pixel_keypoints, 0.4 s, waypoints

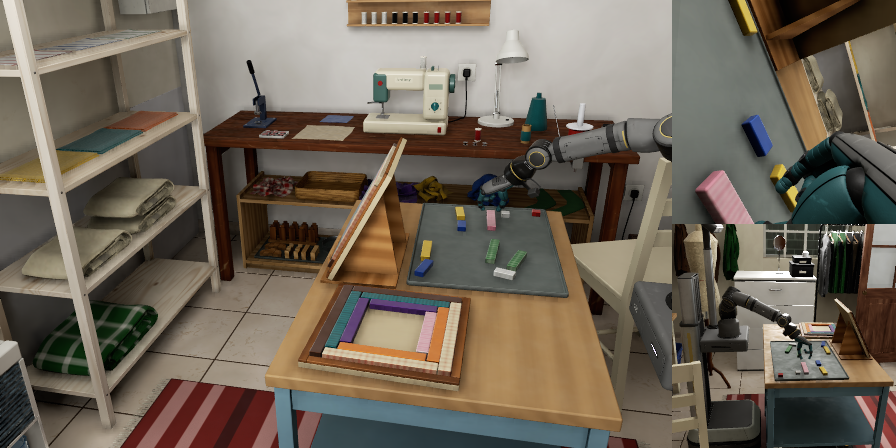R 429 -45 1665, 9 69 72, -98 -7 20, 17, tips 13 19 104, 13 60 105, 5 37 62. Base. Camera 702, -3 -91 -40

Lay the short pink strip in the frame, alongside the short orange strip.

R659430516659477517649476515t500500500i501499500m500500499 B500501500
